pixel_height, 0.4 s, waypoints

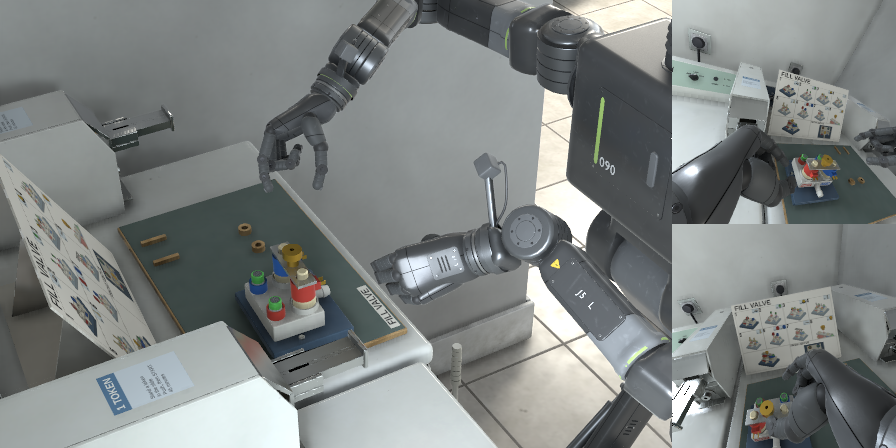R -92 916 1363, 2 71 -71, -100 0 -2, 37, tips 15 11 124, 16 83 126, 6 43 74, -10 41 66, -21 40 59. L 43 927 1184, -43 58 69, 85 0 53, 6, tips 15 -31 124, 15 -63 126, 6 -43 74, -10 -40 66, -21 -39 59. Base. Camera 1141, -2 59 81, 100 3 0

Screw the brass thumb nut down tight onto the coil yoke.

done
